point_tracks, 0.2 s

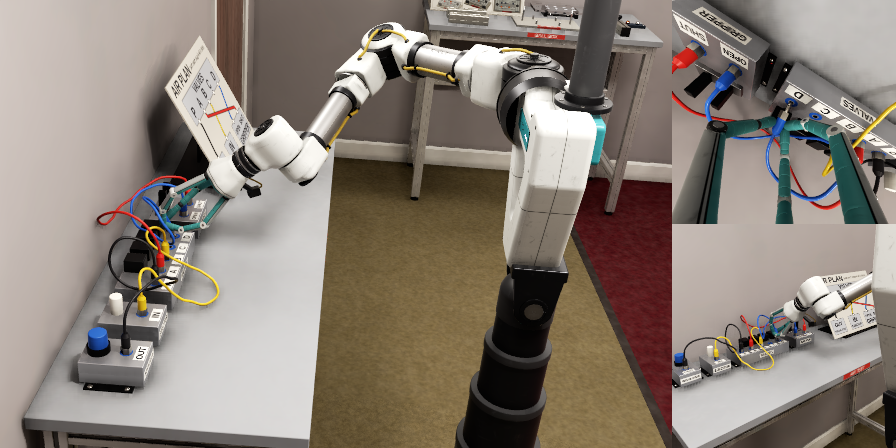R -343 -5 1667, -79 53 32, -3 48 -88, 8, tips 0 -20 199, 5 3 198, -3 3 198. Base. Camera 894, 7 -88 -47
0: (208.8, 188.3, 1.629)
1: (166.4, 217.3, 1.679)
2: (163.5, 223.9, 1.655)
3: (0.000, -0.020, 0.199)
4: (0.005, 0.003, 0.198)
5: (-0.003, 0.003, 0.198)
base: (0.000, 0.000, 0.000)

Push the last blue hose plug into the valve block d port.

0: (219.1, 196.1, 1.638)
1: (170.4, 218.2, 1.679)
2: (168.0, 223.8, 1.658)
3: (0.000, -0.010, 0.196)
4: (-0.007, -0.004, 0.193)
5: (0.006, -0.004, 0.194)
